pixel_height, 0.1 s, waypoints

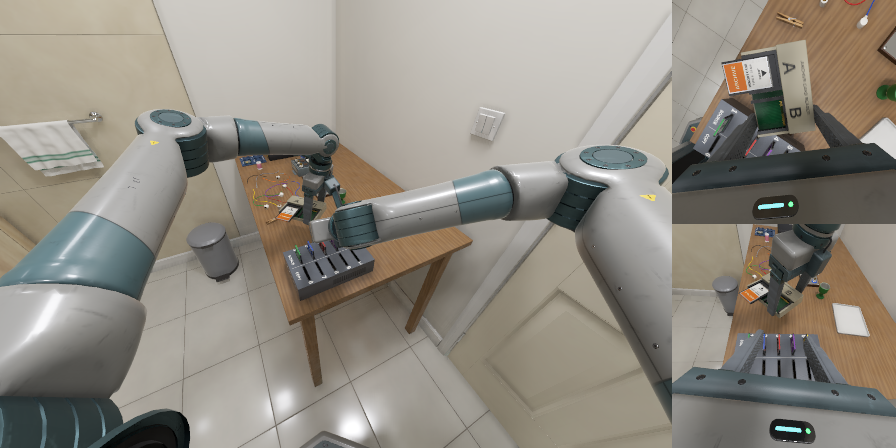R -24 414 480, -23 65 73, 95 0 30, 76. L -77 473 634, -16 98 6, 36 0 93, 100. Camera 614, 0 64 77, 100 0 0

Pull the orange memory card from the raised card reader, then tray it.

R322225195500500500500 L328209155500447500490
